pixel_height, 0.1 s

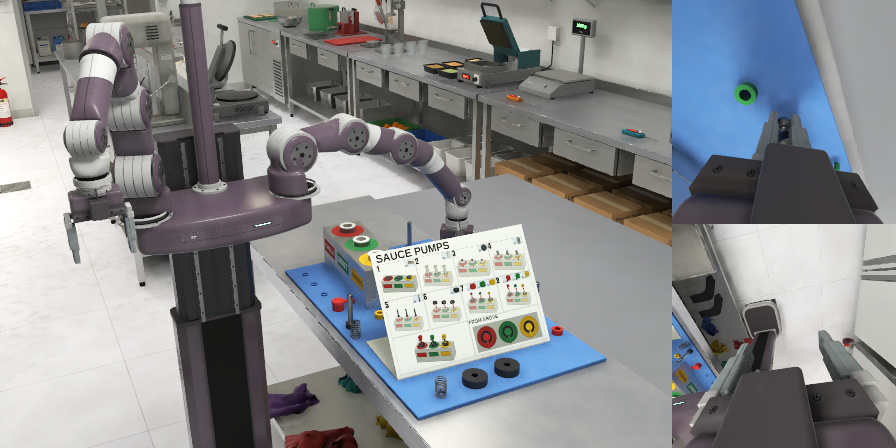R -473 578 1349, 0 100 0, -92 0 -40, 94. L 319 979 2073, 1 100 1, 97 0 -23, 18. Base. Camera 1023, -2 37 93, 100 4 0

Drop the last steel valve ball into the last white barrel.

R103249445500500500500 L449254079500505500495
